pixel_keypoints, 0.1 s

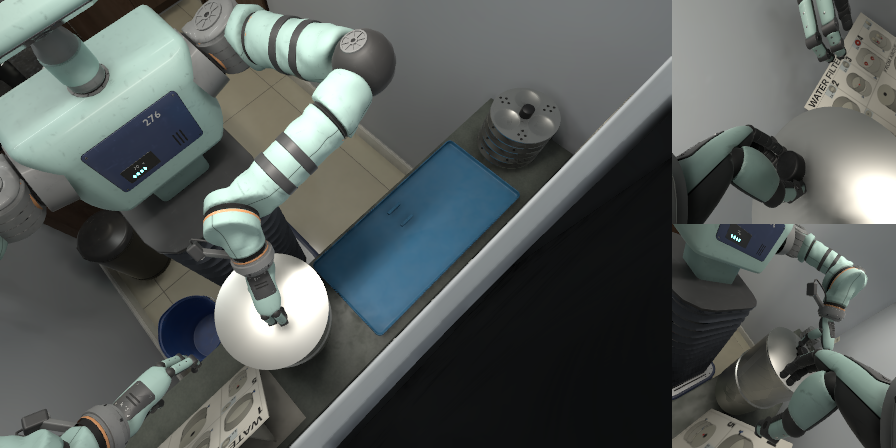R -251 248 579, 8 36 93, 60 -76 25, 56, tips 12 5 105, 18 74 105, 3 74 105. L -109 143 654, 6 36 93, -40 -85 35, 21, tips 15 -20 104, 18 -56 105, 3 -51 104. Base. Camera 989, -7 -36 -93

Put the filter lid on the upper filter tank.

R292742500319771499356704501t500500500i500501500m500500500 L419601495434611492440631499t500479494i499513496m500502499 B500500500
